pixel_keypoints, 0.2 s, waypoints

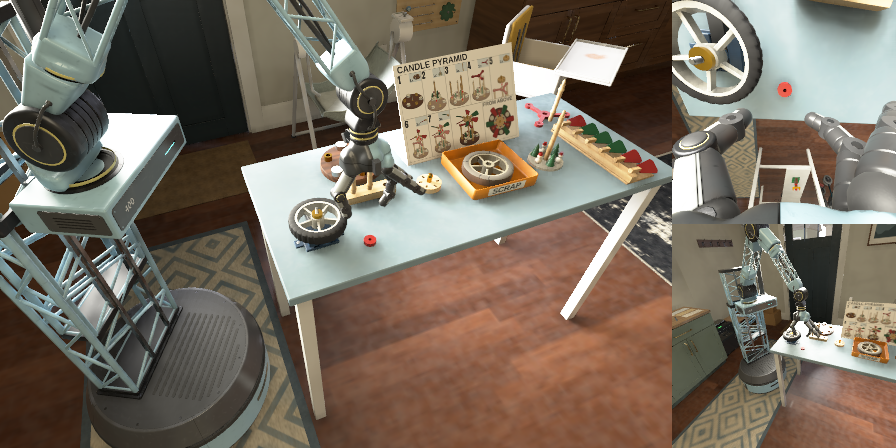R 77 -49 995, 10 75 66, 92 -32 22, 72, tips 0 -56 176, 30 124 157, 0 39 178, -30 125 157. Base. Camera 803, -3 -71 -70

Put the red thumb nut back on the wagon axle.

R531417513520490507544466521t500510500i500500500m500495500r500500500 B500500500
